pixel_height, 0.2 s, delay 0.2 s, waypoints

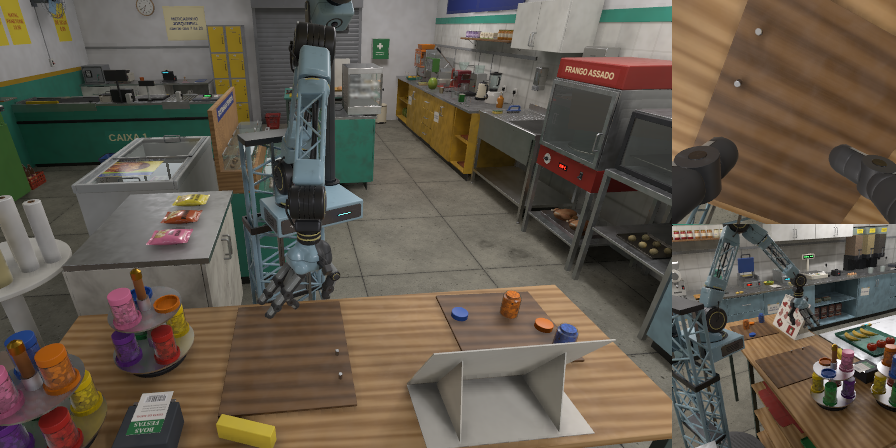R -71 653 865, -1 100 0, -88 -1 -47, 66, tips 0 -46 176, 30 125 157, 0 44 178, -30 125 157. Base. Camera 899, 0 45 89, 100 0 0

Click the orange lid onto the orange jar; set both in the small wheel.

R375300211500501499501t500500500i500500500m500500500r500499501 B500500500
